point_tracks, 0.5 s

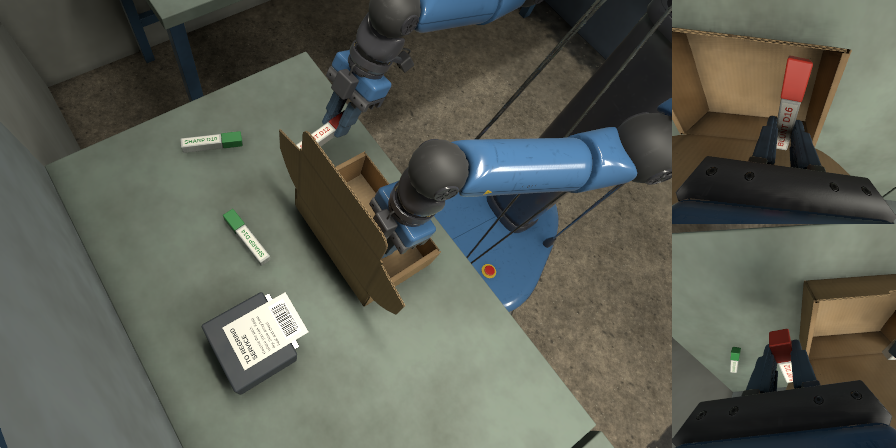R 1 -181 835, -38 59 72, 65 72 -25, 23. L 76 33 780, -24 46 86, 48 82 -31, 22. Base. Camera 828, 9 -39 -92
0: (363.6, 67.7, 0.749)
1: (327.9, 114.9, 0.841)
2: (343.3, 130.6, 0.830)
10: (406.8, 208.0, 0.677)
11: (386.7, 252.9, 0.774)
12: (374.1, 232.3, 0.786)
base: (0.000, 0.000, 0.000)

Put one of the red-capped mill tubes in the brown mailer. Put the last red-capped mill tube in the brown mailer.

0: (390.9, 128.5, 0.748)
1: (356.3, 171.9, 0.839)
2: (363.4, 180.0, 0.834)
10: (398.1, 221.4, 0.720)
11: (377.1, 257.2, 0.820)
12: (371.4, 247.7, 0.826)
